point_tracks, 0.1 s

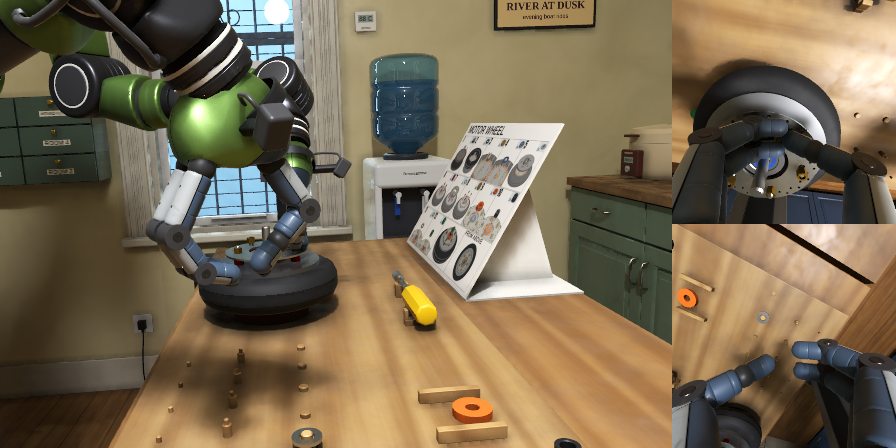R -71 41 427, 4 98 18, -81 14 -58, 16, tips 0 -17 130, 12 16 131, -12 16 131. L -57 38 790, 4 98 20, 15 19 -97, 0, tips 0 7 127, 12 -5 129, -12 -6 129. Base. Camera 284, -4 -98 -18
0: (230.0, 117.6, 0.406)
1: (262.4, 272.8, 0.438)
2: (220.1, 282.0, 0.417)
3: (0.000, -0.017, 0.130)
4: (0.012, 0.016, 0.131)
5: (-0.012, 0.016, 0.131)
10: (289.5, 165.2, 0.766)
11: (295.1, 251.8, 0.781)
12: (294.0, 248.4, 0.800)
13: (0.000, 0.007, 0.127)
14: (0.012, -0.005, 0.129)
15: (-0.012, -0.006, 0.129)
base: (0.000, 0.000, 0.000)

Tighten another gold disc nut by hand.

0: (230.1, 117.2, 0.406)
1: (262.8, 272.3, 0.438)
2: (219.7, 281.6, 0.417)
4: (0.012, 0.015, 0.131)
10: (288.2, 165.7, 0.768)
11: (289.8, 252.2, 0.782)
12: (297.2, 248.9, 0.800)
13: (0.000, 0.002, 0.125)
14: (0.012, -0.003, 0.127)
15: (-0.012, -0.003, 0.127)
base: (0.000, 0.000, 0.001)
